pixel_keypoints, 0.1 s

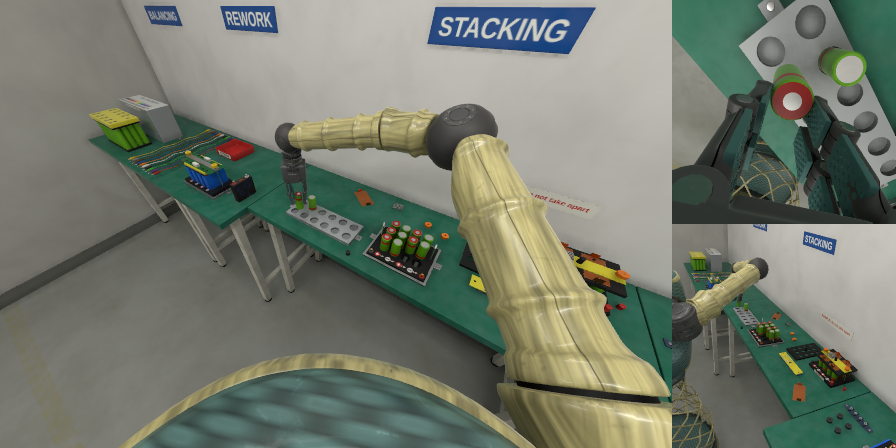R -145 -105 859, 0 71 71, 100 -5 5, 31. Camera 644, 0 -71 -70

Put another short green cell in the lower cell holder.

R468419467467461469477460469
